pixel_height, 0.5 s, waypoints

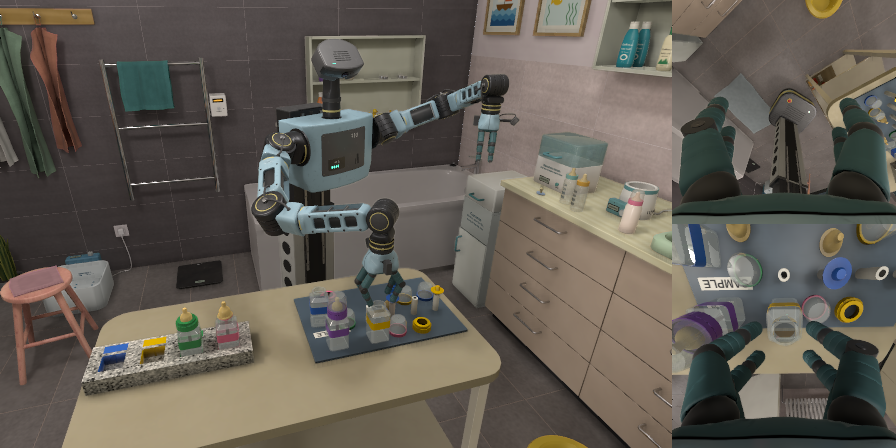R 107 615 890, 0 100 0, 96 0 27, 45, tips 19 -30 131, 19 31 131, -19 30 131, -19 -30 131. L 505 388 1404, 0 100 0, -30 0 -95, 112, tips 19 66 131, 19 -66 131, -19 -66 131, -19 66 131. Base. Camera 757, 0 42 91, 100 0 0

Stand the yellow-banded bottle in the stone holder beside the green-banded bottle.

R378297134500499500487t500504500i500494500m500493500r500507500 L483152369 B500500500
